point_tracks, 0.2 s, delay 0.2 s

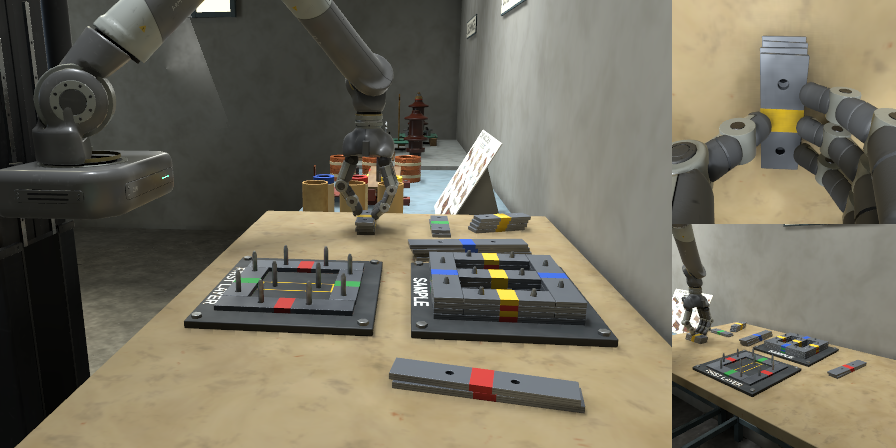R 71 -40 1337, 0 97 24, 99 3 -14, 21, tips 0 -23 176, 30 21 178, 0 21 178, -30 21 178. Base. Camera 334, -1 -97 -24
0: (367.3, 151.6, 1.308)
1: (357.4, 204.9, 1.339)
2: (375.7, 205.5, 1.334)
3: (0.000, -0.023, 0.176)
4: (0.030, 0.021, 0.178)
5: (0.000, 0.021, 0.178)
6: (-0.030, 0.021, 0.178)
base: (0.000, 0.000, 0.000)

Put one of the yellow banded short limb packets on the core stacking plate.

0: (366.9, 152.8, 1.308)
1: (358.7, 206.2, 1.340)
2: (374.6, 206.6, 1.335)
3: (0.000, -0.018, 0.176)
4: (0.030, 0.017, 0.178)
5: (0.000, 0.017, 0.178)
6: (-0.030, 0.017, 0.178)
